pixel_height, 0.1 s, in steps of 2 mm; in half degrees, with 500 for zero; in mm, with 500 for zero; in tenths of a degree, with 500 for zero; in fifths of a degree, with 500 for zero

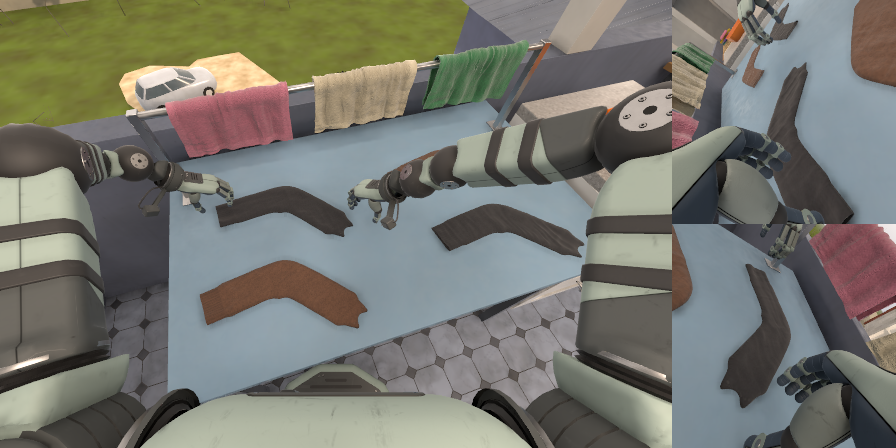R 69 566 396, 0 100 -1, -77 0 64, 54, tips 13 6 105, 18 73 106, 3 73 105, -10 73 102. L -306 578 423, -1 100 2, -93 0 -36, 54, tips 13 -6 105, 18 -73 106, 3 -72 105, -10 -73 102. Base. Head 0 57. Camera 1478, 0 84 54, 100 0 0

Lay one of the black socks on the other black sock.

R349210448501496500501t500500500i500500500m500500500r500500500 L217203441501500500501t500500500i500500500m500500500r500500500 B500500500
